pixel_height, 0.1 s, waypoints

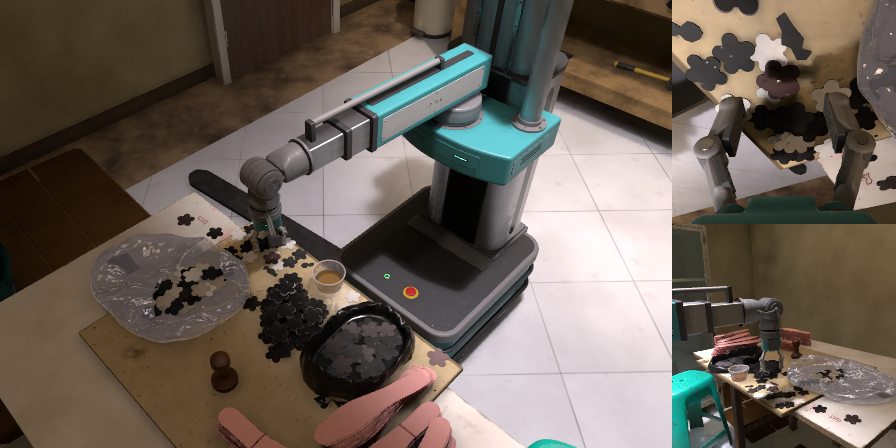R -152 956 920, 0 100 0, -94 0 -34, 49. Camera 1026, 0 70 72, 100 0 0

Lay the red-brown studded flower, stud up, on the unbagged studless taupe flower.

R269249055499501499500
